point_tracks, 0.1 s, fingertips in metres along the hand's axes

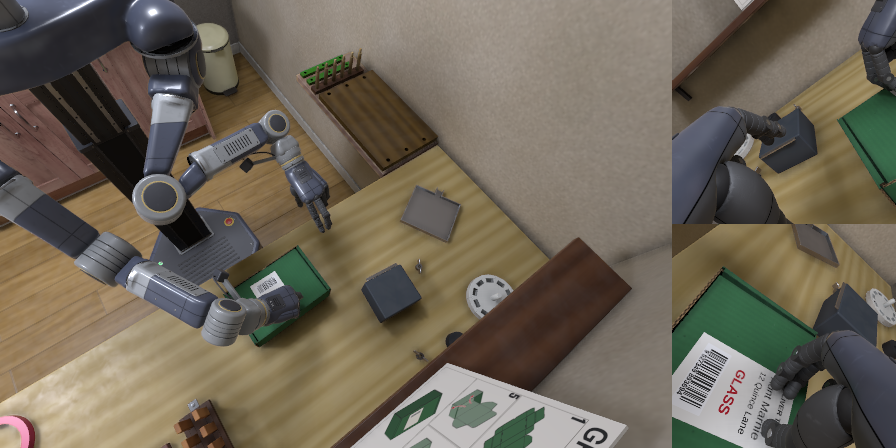R -138 208 842, -8 43 90, 84 -46 29, 26, tips 15 26 125, 24 67 125, 6 67 125, -10 41 66, -21 39 59. L -63 -24 867, 16 67 73, -59 -53 61, 96, tips 15 12 123, 24 -105 125, 6 -106 126, -10 -40 66, -21 -39 59. Base. Camera 953, 7 -42 -90
0: (277.2, 293.4, 0.734)
1: (272.7, 309.5, 0.835)
2: (288.9, 299.9, 0.849)
3 thumb: (0.015, 0.026, 0.125)
4 index: (0.024, 0.067, 0.125)
5 middle: (0.006, 0.067, 0.125)
6 ring: (-0.010, 0.041, 0.066)
7 little: (-0.021, 0.039, 0.059)
10: (300.2, 178.8, 0.780)
11: (299.3, 202.9, 0.903)
12: (323.6, 225.6, 0.832)
13 thumb: (0.015, 0.012, 0.123)
14 index: (0.024, -0.105, 0.125)
15 middle: (0.006, -0.106, 0.126)
16 ring: (-0.010, -0.040, 0.066)
17 little: (-0.021, -0.039, 0.059)
base: (0.000, 0.000, 0.000)

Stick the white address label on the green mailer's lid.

0: (277.5, 294.0, 0.739)
1: (272.1, 310.1, 0.840)
2: (288.9, 300.1, 0.854)
3 thumb: (0.015, 0.027, 0.124)
4 index: (0.024, 0.068, 0.125)
5 middle: (0.006, 0.073, 0.128)
10: (300.3, 179.3, 0.780)
11: (299.4, 203.3, 0.903)
12: (323.7, 226.0, 0.832)
14 index: (0.024, -0.106, 0.125)
15 middle: (0.006, -0.106, 0.125)
16 ring: (-0.010, -0.040, 0.065)
